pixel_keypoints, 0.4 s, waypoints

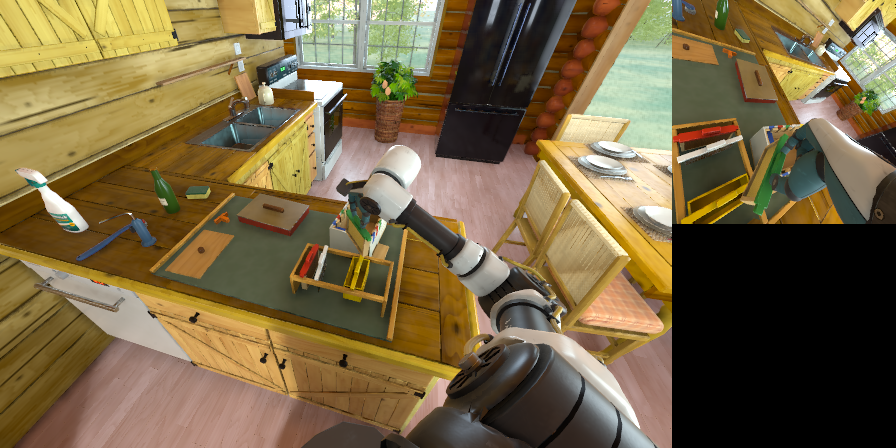R 60 -15 694, 0 76 66, -39 -60 69, 19, tips 15 23 124, 15 70 125, 6 45 63, -10 43 56, -22 42 51. Base. Head -36 40. Camera 1518, 0 -76 -65

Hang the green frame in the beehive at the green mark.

R525431500524494508520486493t501512498i501489498m500500500r500500500l500500500 B456441569 E500500
